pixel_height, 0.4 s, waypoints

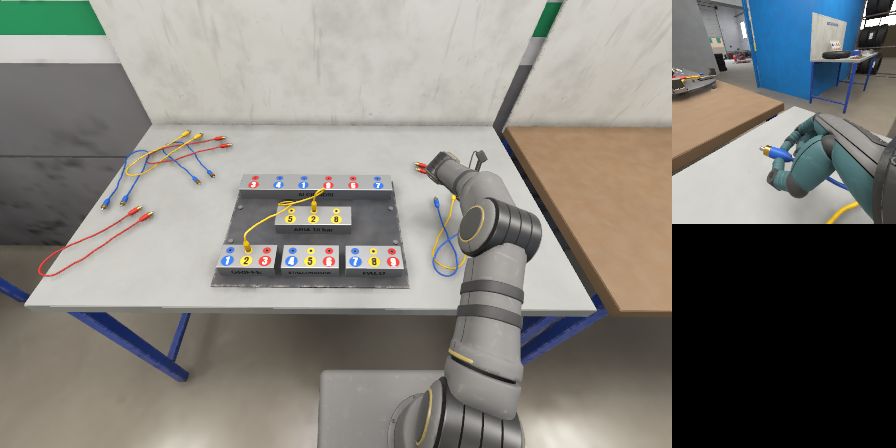R 430 584 522, 69 67 28, 38 0 -92, 4, tips 15 26 91, 15 47 92, 5 38 56. Base. Head 0 50. Camera 650, 0 77 64, 100 0 0

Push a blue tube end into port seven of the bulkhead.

R504214067500500500496t501506498i501495498m500500498 B509505500
